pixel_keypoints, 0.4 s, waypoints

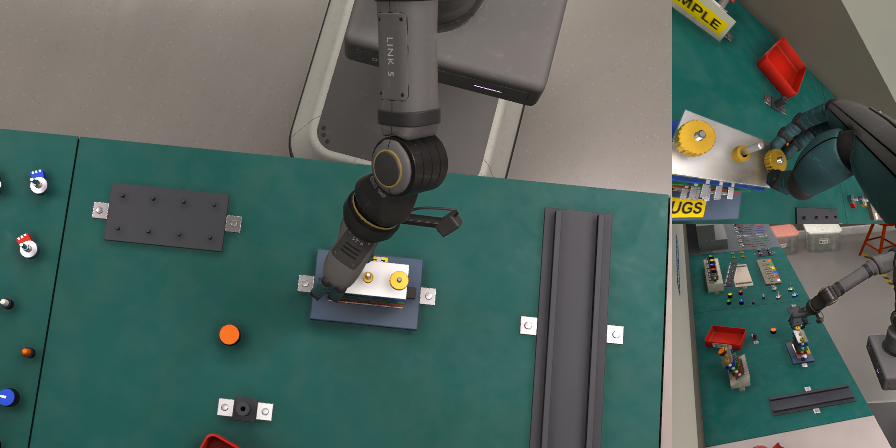R 6 59 1246, -11 17 98, -58 79 -20, 18, tips 7 26 103, 19 55 105, 3 58 105. Base. Camera 1344, -1 -21 -98

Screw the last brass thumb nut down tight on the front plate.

R515550500511545501494600498t503492500i499507500m500506500 B500500500
